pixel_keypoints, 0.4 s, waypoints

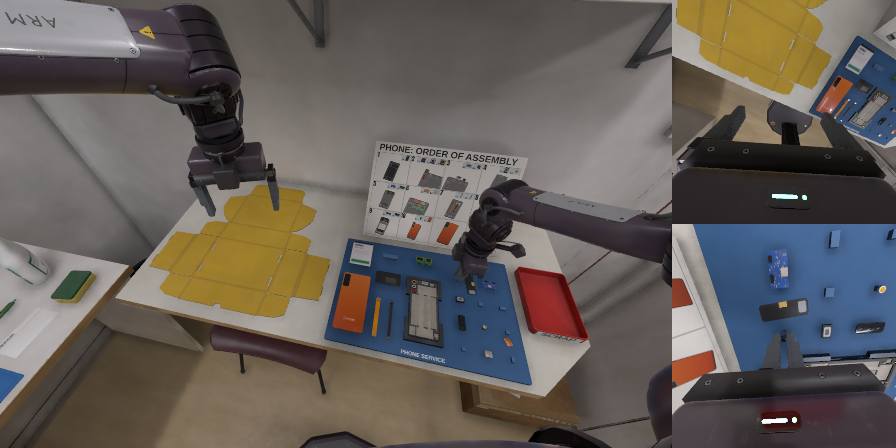R 346 141 769, 0 67 74, -20 72 -66, 8. L -176 -35 526, 0 68 74, 99 -10 9, 110. Base. Camera 703, 0 -67 -74

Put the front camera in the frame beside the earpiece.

R616539475602575474602583481 L389390499442467499373476500 B500500500
